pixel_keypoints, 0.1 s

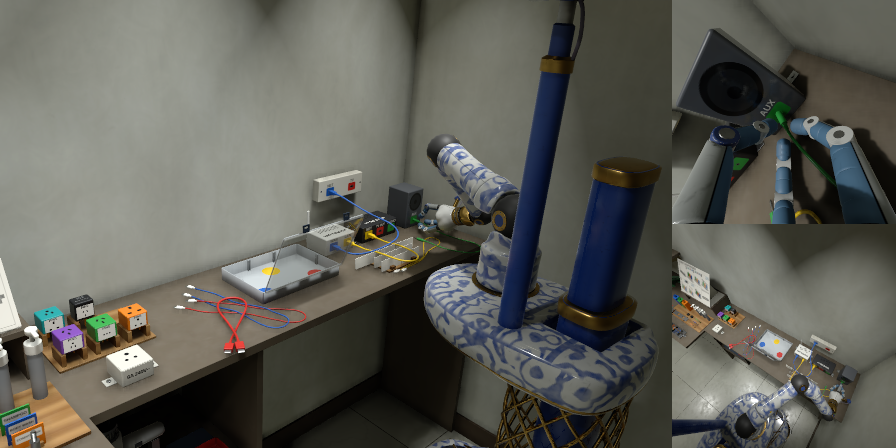R 304 -10 2068, -61 9 78, 33 93 15, 19, tips 0 -17 146, 15 9 146, -15 9 146. Base. Camera 1556, 5 -93 -36

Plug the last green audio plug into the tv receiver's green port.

R615488495587487496590499495t500500500i500500500m500500500 B500500500
